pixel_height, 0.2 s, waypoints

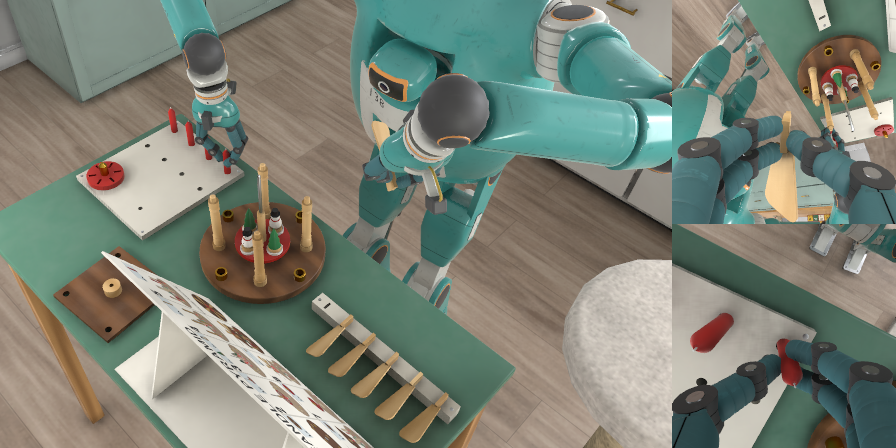R -182 932 998, 7 100 -2, 96 -7 -26, 2, tips 0 -9 145, 12 9 146, -12 10 146. L 106 639 658, -14 86 49, -96 0 -27, 1, tips 0 10 145, 12 -8 146, -12 -8 147. Base. Camera 976, 3 75 66, 100 -4 0

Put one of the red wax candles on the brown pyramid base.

R220147069500500501498t500509496i500493497m500493498 L393173337500500500499t500491496i500508497m500508497 B499500500
